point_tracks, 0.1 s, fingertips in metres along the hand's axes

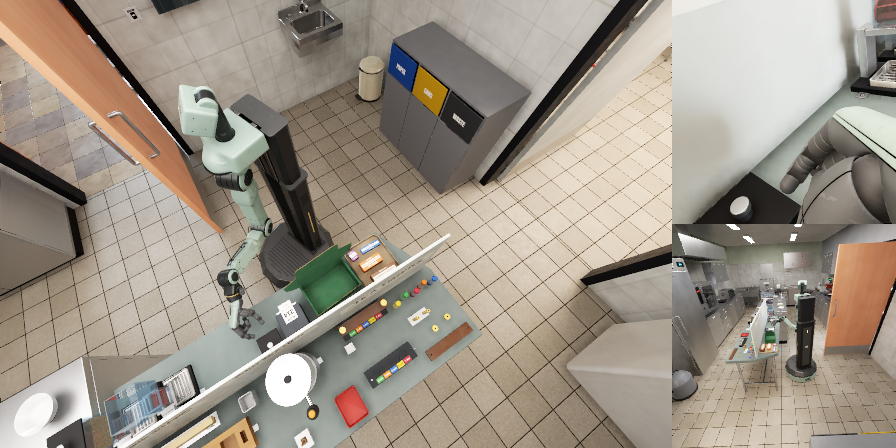R -355 466 1202, 70 59 40, -51 81 -29, 30, tips 20 22 149, 19 90 150, 8 53 90, -14 48 80. Base. Camera 1353, -4 -42 -91
0: (232.0, 315.6, 1.154)
1: (258.4, 322.7, 1.209)
2: (251.8, 332.9, 1.195)
3 thumb: (0.020, 0.022, 0.149)
4 index: (0.019, 0.090, 0.150)
5 middle: (0.008, 0.053, 0.090)
6 ring: (-0.014, 0.048, 0.080)
base: (0.000, 0.000, 0.000)

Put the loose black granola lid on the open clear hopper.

0: (232.4, 316.2, 1.154)
1: (258.8, 323.3, 1.209)
2: (252.1, 333.6, 1.194)
5 middle: (0.008, 0.052, 0.090)
